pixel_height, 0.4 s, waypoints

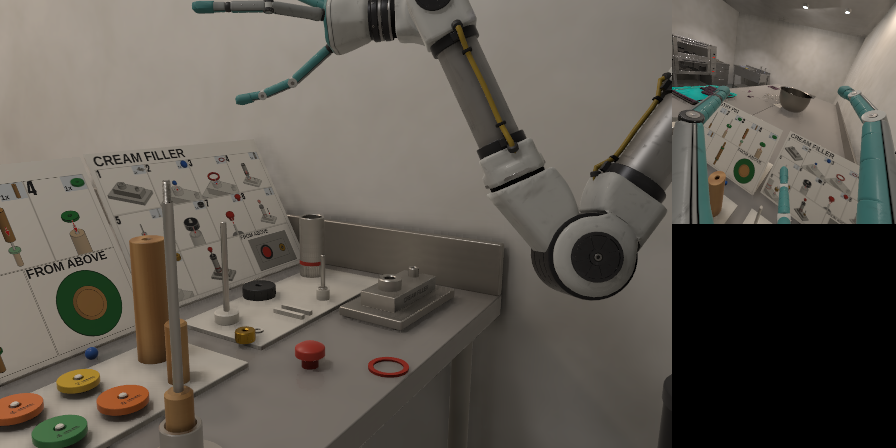R -151 -81 892, -98 7 19, 20 24 95, 175, tips 0 -96 200, 83 48 200, -83 48 200. Base. Camera 371, 0 22 98, 100 0 0

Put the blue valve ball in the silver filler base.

R224032452501500500500 B503596499
